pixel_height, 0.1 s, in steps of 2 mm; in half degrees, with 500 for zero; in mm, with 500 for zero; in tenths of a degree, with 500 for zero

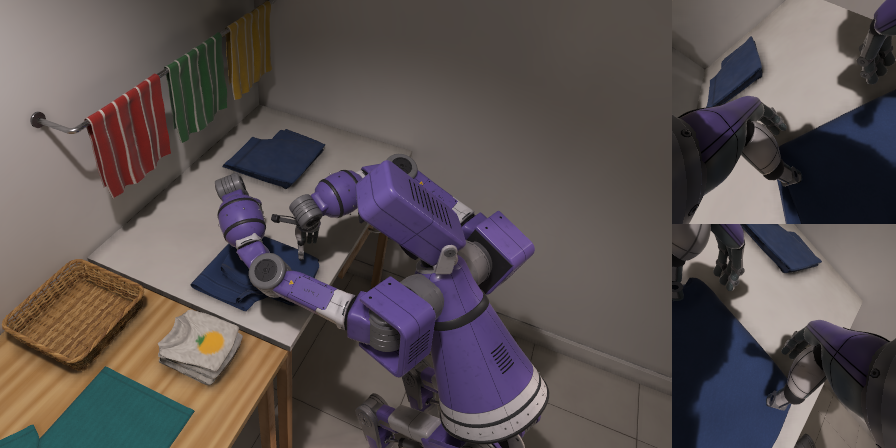R -34 1155 1108, -2 98 -17, 12 18 98, 69, tips 15 5 125, 21 89 125, 4 89 125, -13 90 122. L -198 1156 1183, -6 98 -16, -33 -17 -93, 69, tips 15 -5 125, 21 -89 126, 4 -89 126, -13 -90 122. Base. Camera 2032, 4 69 72, 100 -5 0

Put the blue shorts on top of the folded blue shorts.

R302249433500499500501t500500500i500500500m500500500r500500500 L250230432500500500499t500500500i500501500m500500500r500500500 B500500500
